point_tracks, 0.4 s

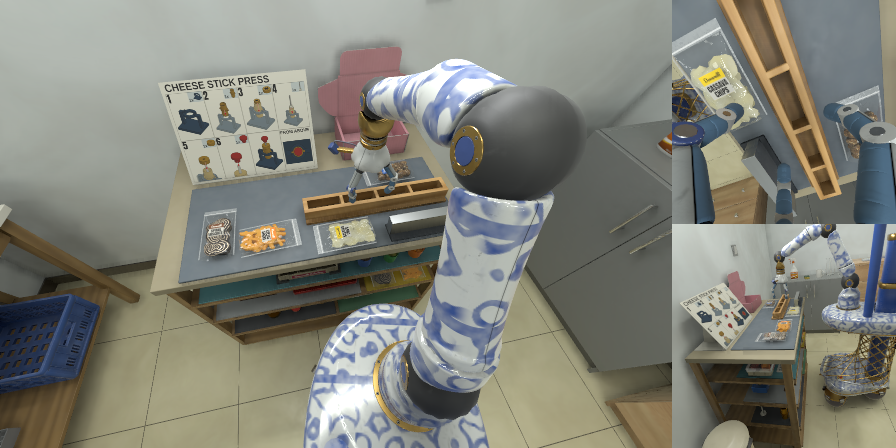R 82 -104 706, 0 54 84, 66 -64 40, 99, tips 0 -58 147, 50 29 147, -50 29 147. Base. Camera 1437, 0 -58 -82
0: (370.4, 150.8, 0.605)
1: (351.4, 197.8, 0.682)
2: (378.3, 172.6, 0.730)
3: (0.000, -0.058, 0.147)
4: (0.050, 0.029, 0.147)
5: (-0.050, 0.029, 0.147)
base: (0.000, 0.000, 0.000)

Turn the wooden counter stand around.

0: (385.3, 150.0, 0.624)
1: (364.2, 195.9, 0.700)
2: (393.3, 174.2, 0.745)
5: (-0.051, 0.029, 0.147)
